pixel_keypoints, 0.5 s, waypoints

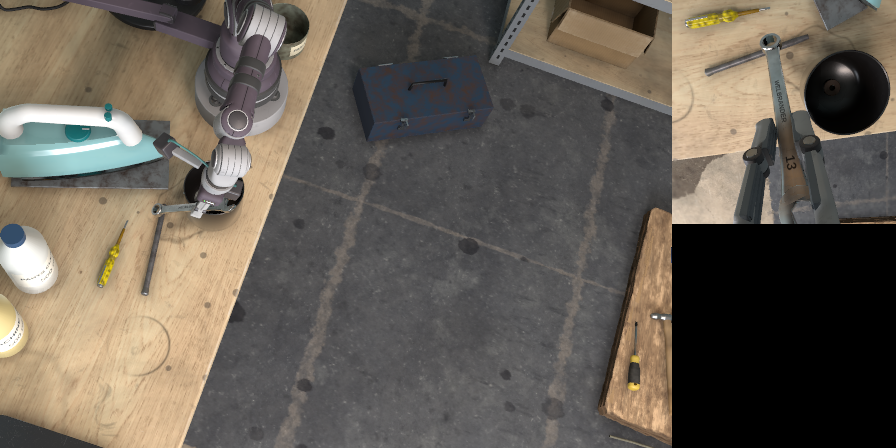R -205 -32 1183, -37 27 89, 19 -92 35, 13. Camera 1282, 16 -38 -91

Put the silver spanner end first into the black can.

R373394487380439500385422494
